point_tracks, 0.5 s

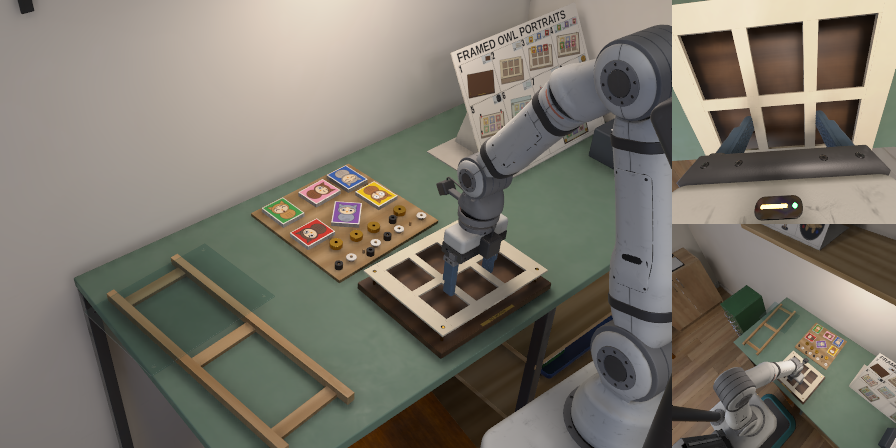R 236 93 1448, -1 78 62, 79 -38 49, 86. Base. Camera 1032, 0 -78 -63
0: (476.1, 222.6, 1.373)
1: (446.5, 287.9, 1.422)
2: (488.6, 263.5, 1.474)
base: (0.000, 0.000, 0.000)

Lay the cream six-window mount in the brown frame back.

0: (475.3, 228.8, 1.381)
1: (448.1, 292.2, 1.433)
2: (485.6, 270.3, 1.479)
